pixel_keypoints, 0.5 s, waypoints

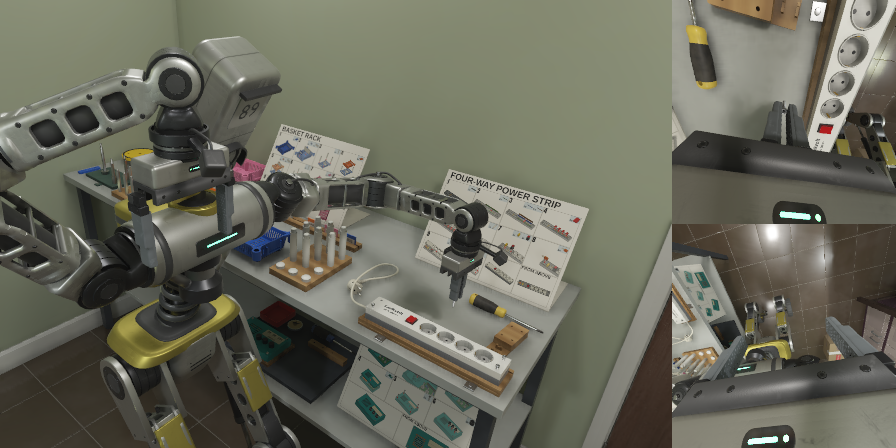R -194 20 653, -5 89 45, -61 33 -72, 110. L 294 171 1208, -5 89 45, -72 28 -64, 8. Base. Camera 793, 5 -89 -45

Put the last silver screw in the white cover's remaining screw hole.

R346392500391498500310549500 L573529524565594525570590520 B500500500
